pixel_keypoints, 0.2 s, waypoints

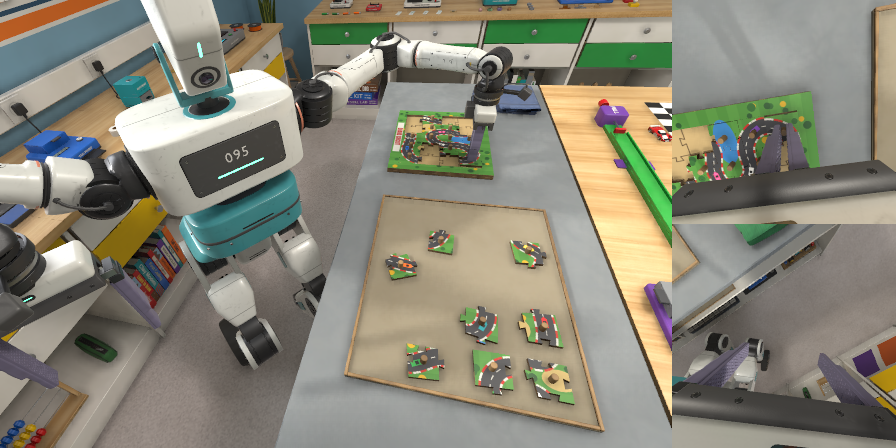R -331 174 476, 8 70 71, -81 47 -36, 128. L 399 -202 979, 8 69 72, -25 71 -66, 10. Base. Camera 628, -8 -70 -71

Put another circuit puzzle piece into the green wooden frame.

L643344506633402509633397502 B500500500
